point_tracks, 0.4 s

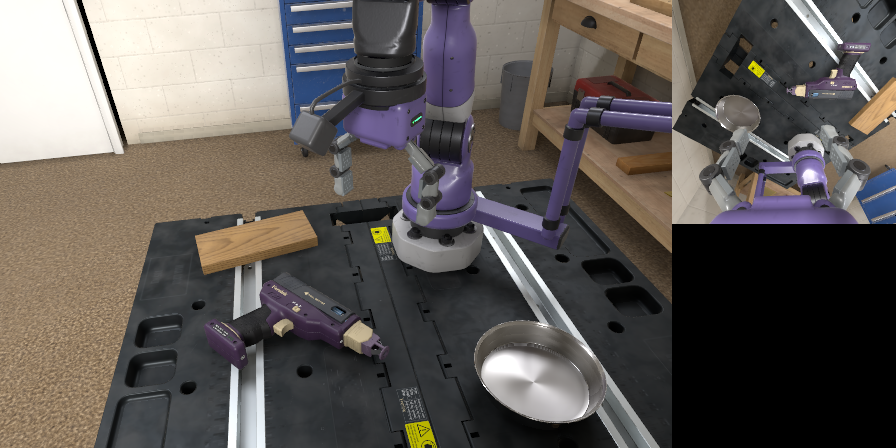R 46 -18 492, 5 81 59, -79 -33 51, 82. Camera 1359, -5 -81 -59
0: (383.1, 86.3, 0.421)
1: (428.1, 221.7, 0.466)
2: (340.3, 189.7, 0.518)

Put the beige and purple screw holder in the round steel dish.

0: (380.9, 98.3, 0.431)
1: (419.7, 231.2, 0.474)
2: (344.2, 196.6, 0.529)
